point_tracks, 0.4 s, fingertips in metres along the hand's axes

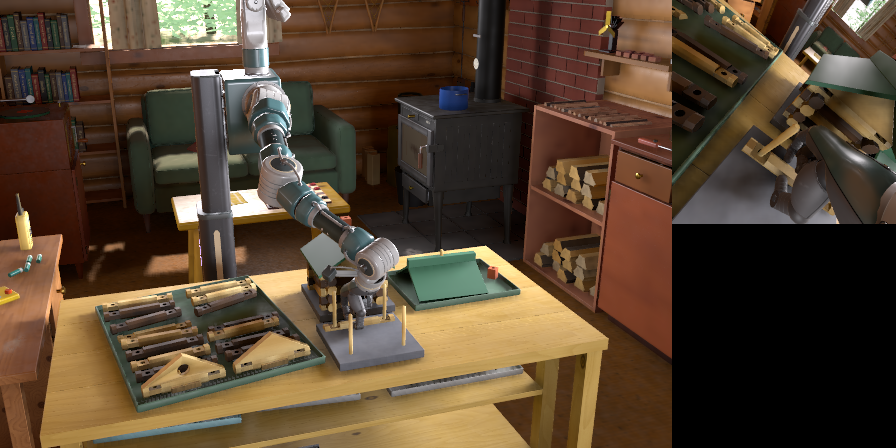R 39 235 1689, 1 96 27, -33 -26 91, 9, tips 18 29 107, 18 63 107, 6 44 64, -10 42 57, -22 41 52. Base. Camera 810, -2 -94 -34
0: (351.8, 276.2, 1.656)
1: (354.1, 327.9, 1.675)
2: (349.6, 323.0, 1.702)
3 thumb: (0.018, 0.029, 0.107)
4 index: (0.018, 0.063, 0.107)
5 middle: (0.006, 0.044, 0.064)
6 ring: (-0.010, 0.042, 0.057)
7 little: (-0.022, 0.041, 0.052)
base: (0.000, 0.000, 0.000)

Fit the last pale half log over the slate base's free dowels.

0: (351.8, 276.3, 1.656)
1: (354.7, 328.5, 1.673)
2: (349.2, 322.6, 1.705)
3 thumb: (0.018, 0.026, 0.107)
4 index: (0.018, 0.067, 0.107)
5 middle: (0.006, 0.043, 0.068)
6 ring: (-0.010, 0.042, 0.059)
7 little: (-0.021, 0.040, 0.054)
